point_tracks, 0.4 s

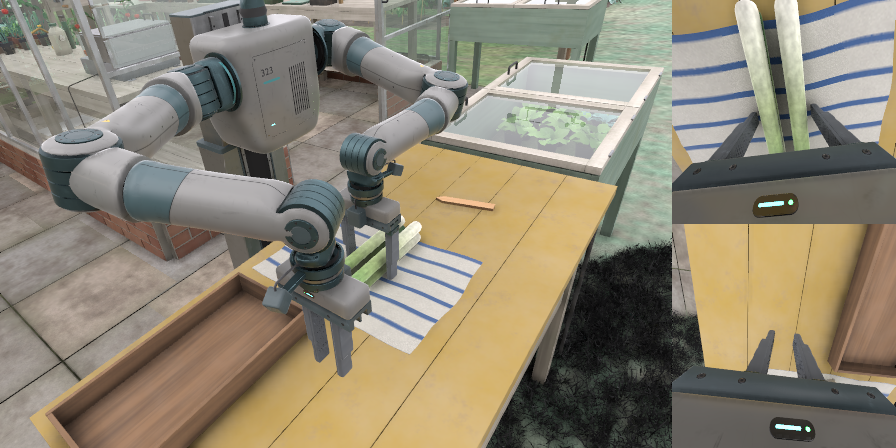R -5 204 670, 10 82 56, -76 -30 58, 35. L 76 84 960, 10 82 56, 76 31 -58, 98. Base. Camera 636, -9 -82 -56
0: (322.9, 300.0, 0.603)
1: (345.8, 366.4, 0.655)
2: (318.5, 349.3, 0.686)
10: (366.9, 216.1, 0.892)
11: (392.7, 272.0, 0.926)
12: (349.1, 252.6, 0.994)
base: (0.000, 0.000, 0.000)

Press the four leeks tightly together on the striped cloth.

0: (322.7, 300.0, 0.604)
1: (345.5, 366.5, 0.655)
2: (318.3, 349.4, 0.686)
10: (367.3, 217.0, 0.893)
11: (393.1, 272.9, 0.927)
12: (349.5, 253.5, 0.995)
